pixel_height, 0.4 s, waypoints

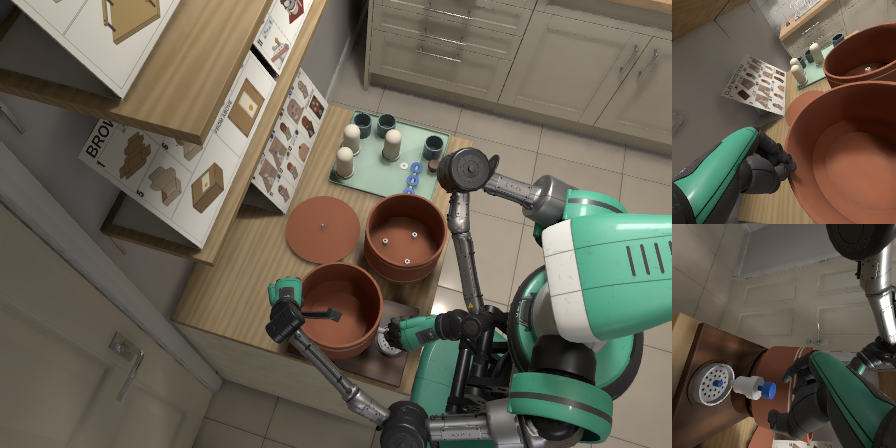R 146 1382 391, -38 74 55, -82 0 -57, 27, tips 15 19 125, 15 79 125, 6 44 74, -10 40 66, -22 39 60. L -101 1342 437, 0 100 1, 9 1 -100, 0, tips 16 -55 119, 25 -51 126, 6 -46 123, -10 -41 62, -22 -40 57. Base. Camera 1556, 0 90 43, 100 0 0

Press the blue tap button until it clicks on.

R397326173500500500493t500505500i500491500m500500500r500500499l501500499 L294304209499500500500t499507503i497506498m500498501l500500500 B500500500
